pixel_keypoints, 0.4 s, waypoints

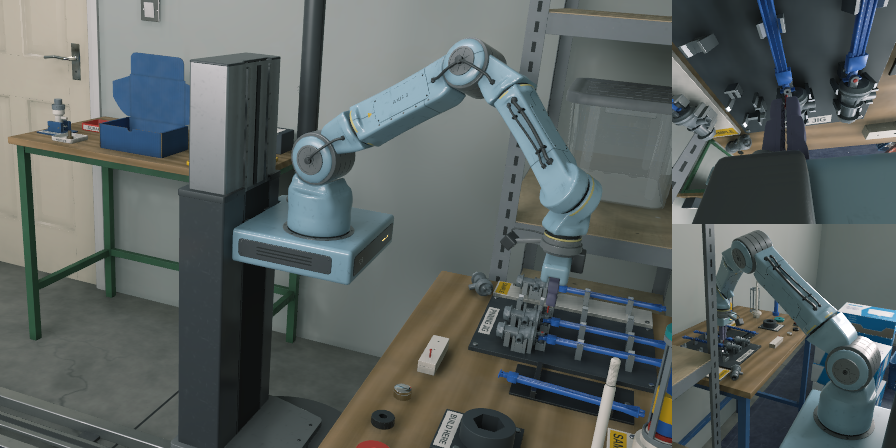R 383 130 1286, -7 95 32, -36 28 -89, 3. Base. Camera 566, 7 -95 -31

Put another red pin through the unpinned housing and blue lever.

R725518501713609499713615503 B500500500
